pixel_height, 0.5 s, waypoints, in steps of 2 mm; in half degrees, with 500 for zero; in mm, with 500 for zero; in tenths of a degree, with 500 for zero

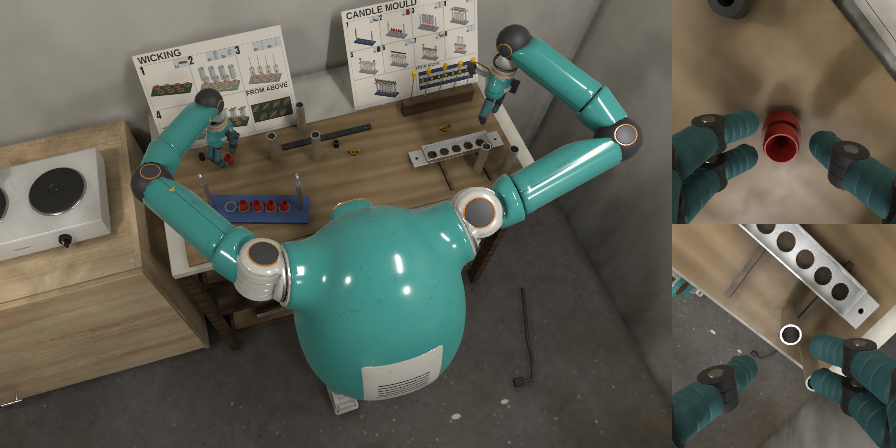R 366 1070 891, 0 100 1, 51 -1 86, 31, tips 0 -25 145, 12 23 147, -12 23 147. L -343 1289 923, 0 100 0, 51 0 86, 30, tips 0 24 146, 12 -23 147, -12 -23 147. Base. Camera 2193, -2 88 47, 100 2 0

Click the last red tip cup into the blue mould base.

R487112562500500500501t500500500i500500500m500501500 L226155452500500500470t500490500i500511500m500510500 B500500500
